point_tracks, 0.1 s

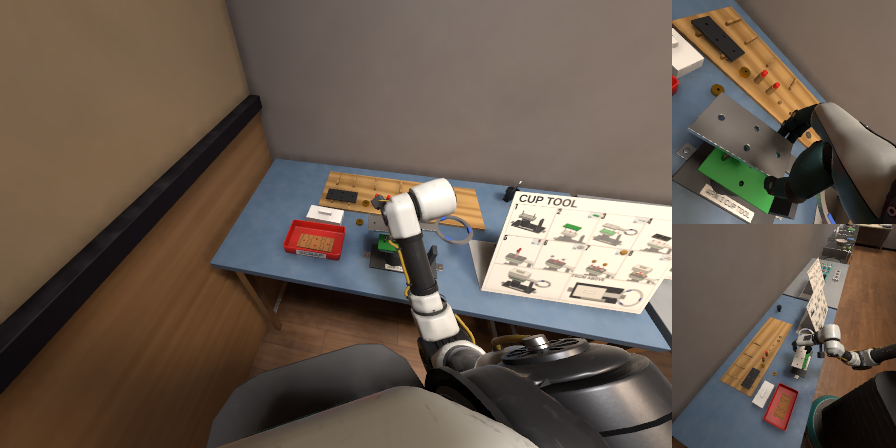R 200 1 662, 9 65 76, 12 -76 64, 50, tips 15 13 124, 24 78 125, 6 78 126, -10 42 56, -22 42 51. Base. Head -15 50. Camera 663, 0 -64 -77
0: (411.8, 191.7, 0.571)
1: (405.9, 232.9, 0.639)
2: (404.1, 214.2, 0.684)
3: (0.015, 0.013, 0.124)
4: (0.024, 0.078, 0.125)
5: (0.006, 0.078, 0.126)
6: (-0.010, 0.042, 0.056)
7: (-0.022, 0.042, 0.051)
base: (0.000, 0.000, 0.000)
head: (-0.263, 0.872)

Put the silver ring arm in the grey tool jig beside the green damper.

0: (411.5, 191.2, 0.571)
1: (405.6, 230.5, 0.644)
2: (404.1, 215.7, 0.680)
3: (0.017, 0.043, 0.118)
4: (0.023, 0.063, 0.123)
5: (0.006, 0.063, 0.121)
7: (-0.022, 0.042, 0.052)
base: (-0.015, 0.010, -0.065)
